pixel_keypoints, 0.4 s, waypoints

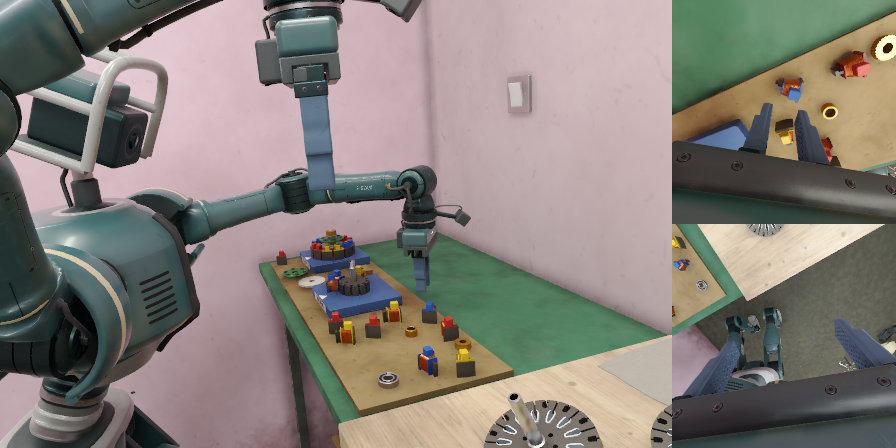R -14 -53 470, 10 97 23, 3 23 -97, 110. L 178 120 1047, 9 97 23, -35 25 -90, 27. Base. Camera 465, -10 -97 -23

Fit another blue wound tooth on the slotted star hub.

R470208500 L588517491589608491593596491 B500500500
